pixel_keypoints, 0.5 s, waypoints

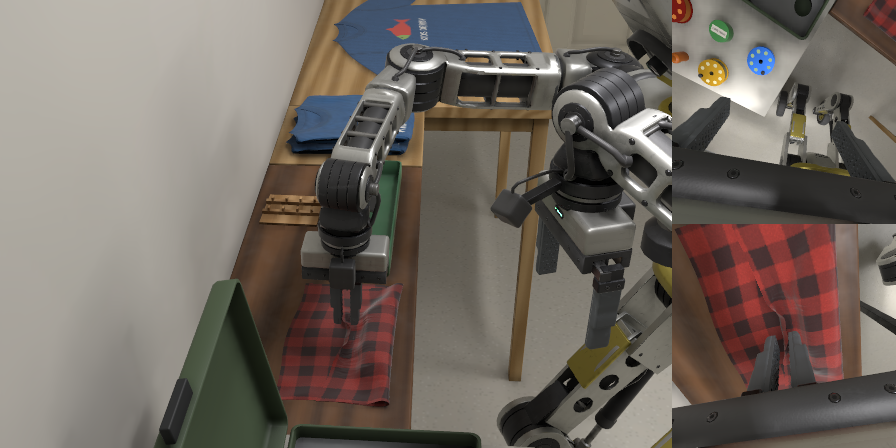R 15 124 1177, 2 83 56, 99 6 -12, 12. L 236 73 858, 4 83 56, -20 -54 82, 110. Camera 808, -4 -83 -56

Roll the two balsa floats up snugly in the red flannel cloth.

R541509484472589481554630491 L746457500
